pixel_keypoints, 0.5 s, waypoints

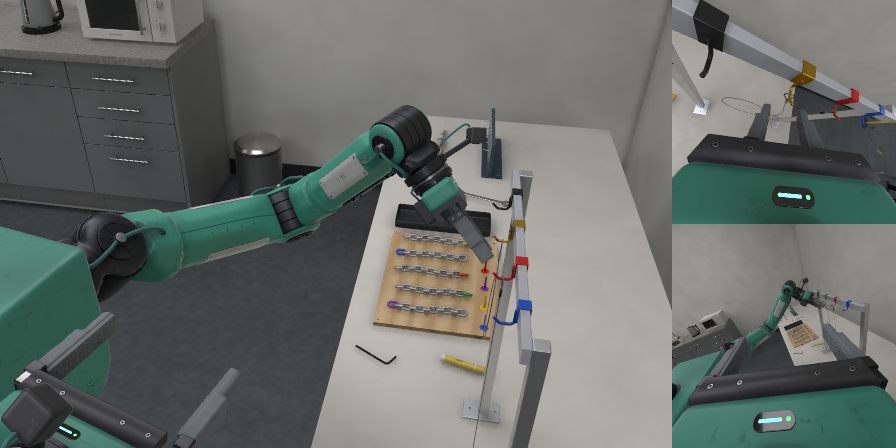R -140 108 529, 38 -45 81, 91 34 -24, 110. L 217 38 966, 59 81 3, -17 16 -97, 39. Camera 1895, 0 -83 -56

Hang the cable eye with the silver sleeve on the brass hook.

R218860499261654499396746499 L564399515607504522607492521
